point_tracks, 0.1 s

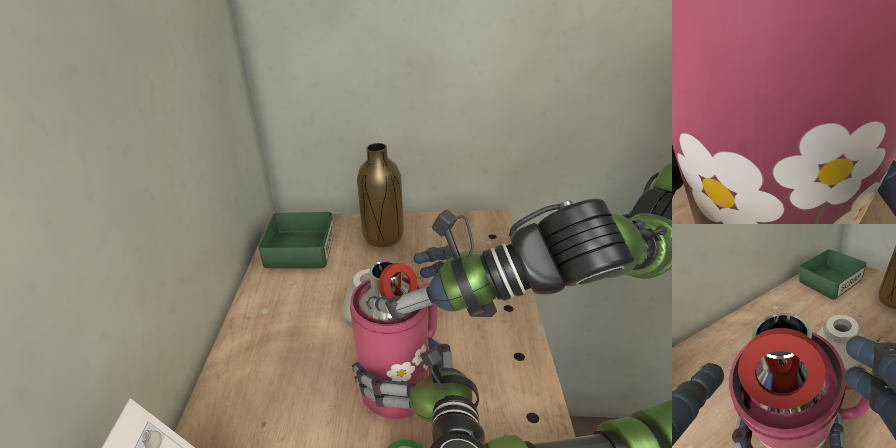R 91 80 671, -54 13 83, 72 -44 53, 84, tips 0 -51 146, 12 50 147, -12 50 147. L 92 209 780, -49 -26 83, 85 -37 38, 104, tips 0 59 146, 12 -62 146, -12 -62 146. Camera 686, -11 -83 -54
0: (469.3, 279.1, 0.571)
1: (376.0, 302.3, 0.643)
2: (425.9, 263.6, 0.699)
3: (0.000, -0.051, 0.146)
4: (0.012, 0.050, 0.147)
5: (-0.012, 0.050, 0.147)
10: (444.1, 397.6, 0.680)
11: (423.6, 337.8, 0.804)
12: (360.6, 374.5, 0.756)
13: (0.000, 0.059, 0.146)
14: (0.012, -0.062, 0.146)
15: (-0.012, -0.062, 0.146)

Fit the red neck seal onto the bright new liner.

0: (464.5, 286.9, 0.565)
1: (378.6, 299.4, 0.649)
2: (422.4, 270.2, 0.689)
3: (0.000, -0.040, 0.146)
4: (0.012, 0.039, 0.147)
5: (-0.012, 0.039, 0.147)
10: (443.9, 398.1, 0.680)
11: (419.8, 340.1, 0.801)
12: (364.4, 372.7, 0.759)
13: (0.000, 0.015, 0.142)
14: (0.012, -0.023, 0.146)
15: (-0.012, -0.022, 0.146)
